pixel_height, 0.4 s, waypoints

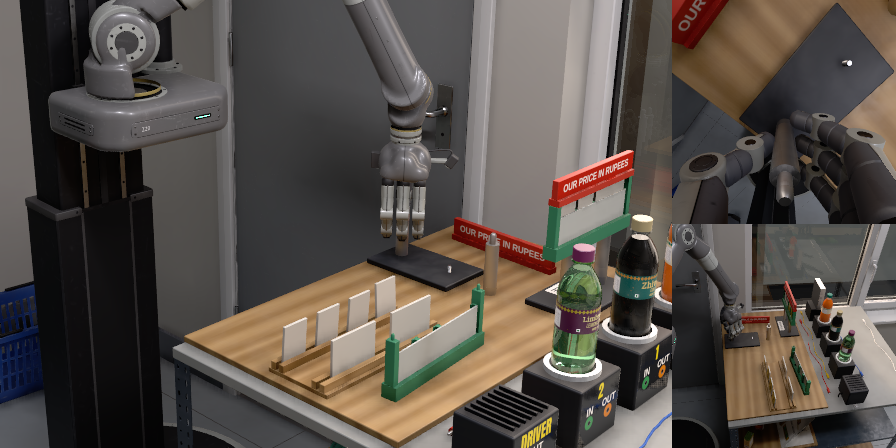R 141 777 2031, 0 100 0, -8 0 -100, 20, tips 0 -22 175, 30 15 176, 0 22 178, -30 15 176. Base. Camera 865, 0 36 93, 100 -1 0

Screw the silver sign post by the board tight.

R402225087499600500485t500508497i500500500m500491497r500501500 B500500500
